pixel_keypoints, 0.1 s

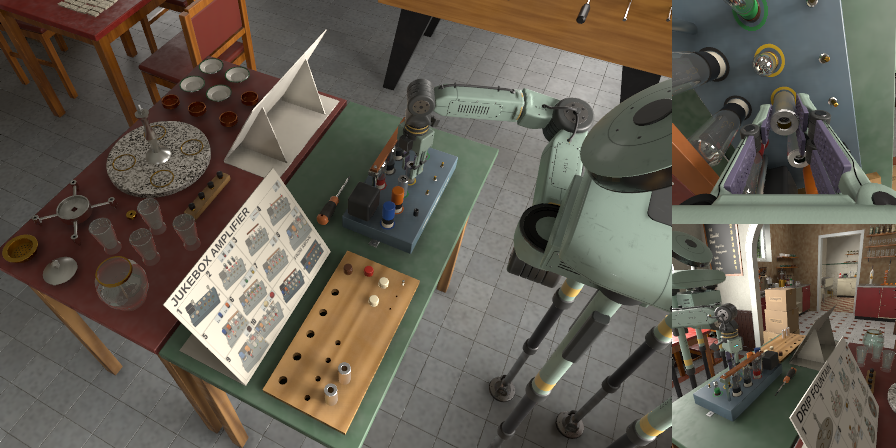R 211 -160 1501, 1 61 79, 68 58 -45, 26. Base. Camera 1189, -2 -61 -79

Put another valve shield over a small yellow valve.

R578370504568411502577421506 B500500500
